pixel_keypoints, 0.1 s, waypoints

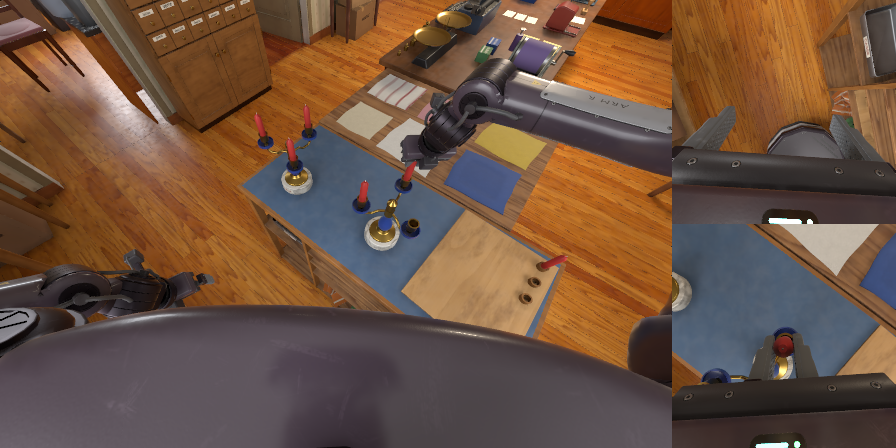R 208 -167 647, -2 7 100, 100 -3 2, 19. L -377 171 607, -16 23 96, 86 -44 25, 110. Base. Camera 1538, 0 -48 -88

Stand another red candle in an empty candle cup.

R593382505570407504581407504 L325603500 B500500500
